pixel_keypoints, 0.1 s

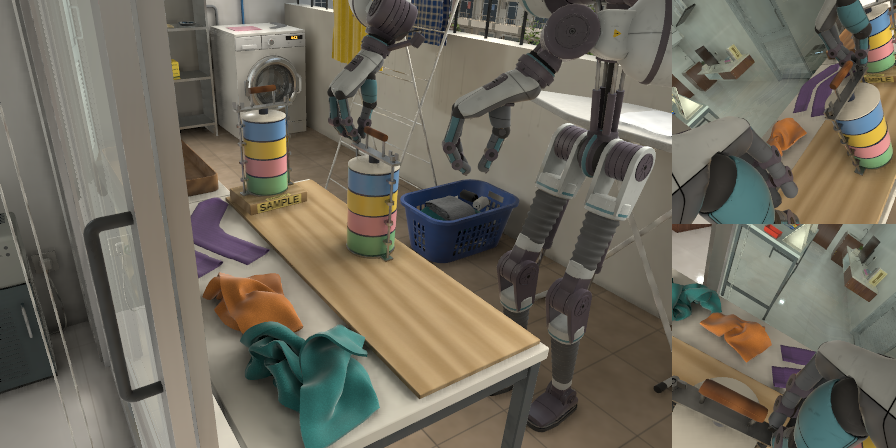R 46 -202 1189, 11 86 49, -90 30 -33, 0, tips 21 49 153, 33 66 154, 9 67 154. L 247 -111 969, -1 89 45, 100 1 1, 14, tips 22 -41 154, 34 -75 155, 9 -75 154. Base. Camera 621, 1 -89 -45

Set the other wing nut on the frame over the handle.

R516280500524359500516363500t501512496i499495498m500493497 L644305500644405501628405501t500498500i500502500m500501500 B500500500
